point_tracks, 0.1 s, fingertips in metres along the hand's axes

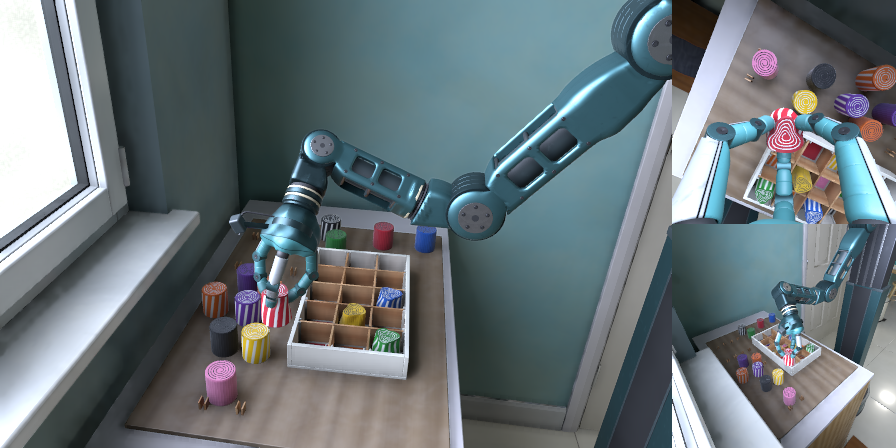R -101 115 929, -28 89 37, 16 -34 93, 31, tips 0 -22 152, 21 12 153, -22 12 153. Base. Camera 707, 3 -89 -46
0: (292.4, 228.3, 0.885)
1: (270.7, 299.0, 0.905)
2: (278.5, 285.2, 0.952)
3 thumb: (0.000, -0.022, 0.152)
4 index: (0.021, 0.012, 0.153)
5 middle: (-0.022, 0.012, 0.153)
base: (0.000, 0.000, 0.000)

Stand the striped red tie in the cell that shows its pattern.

0: (311.8, 233.4, 0.917)
1: (294.5, 303.2, 0.934)
2: (296.1, 290.1, 0.979)
3 thumb: (0.000, -0.021, 0.152)
4 index: (0.019, 0.012, 0.152)
5 middle: (-0.020, 0.011, 0.152)
base: (0.000, 0.000, 0.001)
